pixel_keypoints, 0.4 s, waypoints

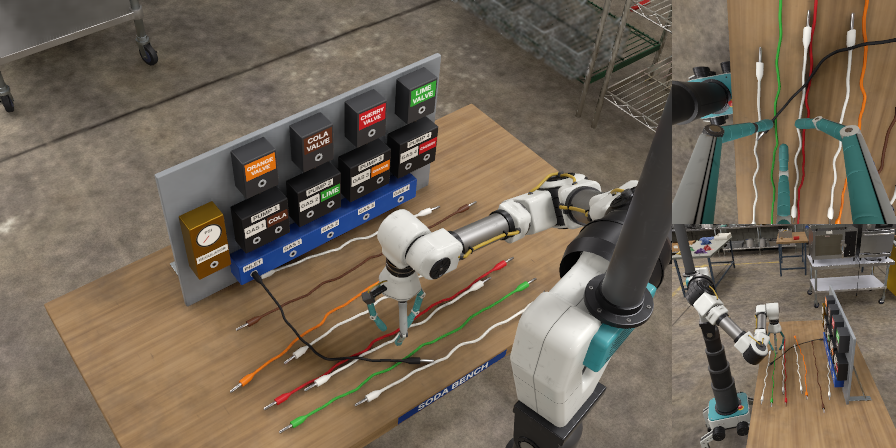R 126 223 1705, 0 69 72, -13 -71 69, 39, tips 0 -26 200, 23 13 200, -23 13 200. Base. Camera 1492, -1 -69 -73

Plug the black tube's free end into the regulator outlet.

R579629514578700512576662515i500500500m499500500
